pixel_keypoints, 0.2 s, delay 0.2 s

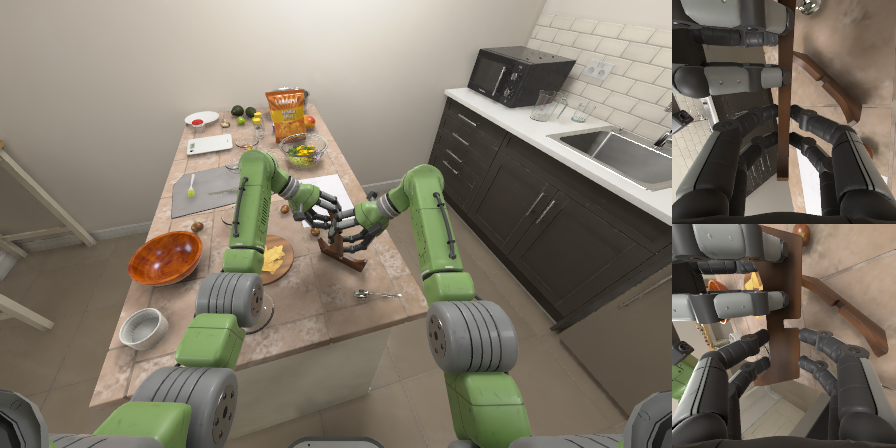R 9 41 676, -71 50 50, 71 50 50, 30, tips 18 -22 146, 18 24 146, -18 24 146, -18 -24 146. L -5 -12 730, 71 49 50, -70 50 51, 7, tips 18 11 146, 18 -12 146, -18 -11 147, -18 12 146. Base. Head 0 45. Camera 652, 0 -71 -71

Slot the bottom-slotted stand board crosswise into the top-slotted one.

R537487499495514495509529504t500492500i500507500m500508500r500492501 L465459500495495497500490503t500470481i500541470m500541470r500459471 B500500500
